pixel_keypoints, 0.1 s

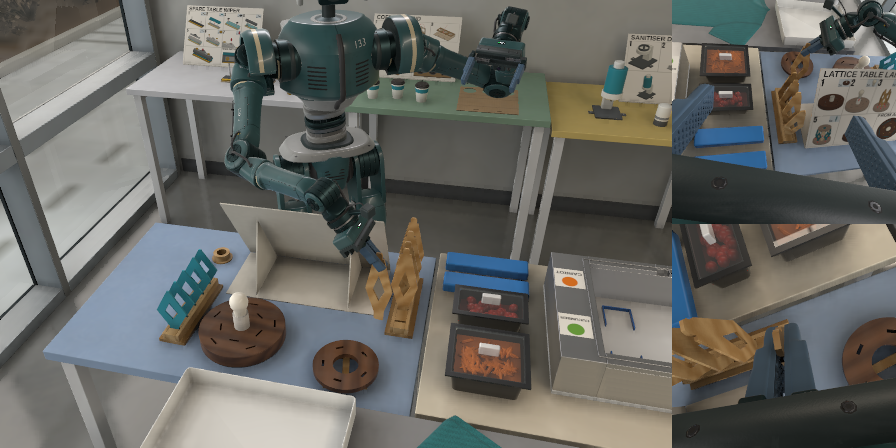R 101 91 1352, 62 75 24, -37 55 -75, 4. L 374 -347 1463, -41 85 -34, -87 -26 41, 110. Base. Camera 1055, -2 -83 -56

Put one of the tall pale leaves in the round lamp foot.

R488500499521560491517566495 L665234500 B500500500
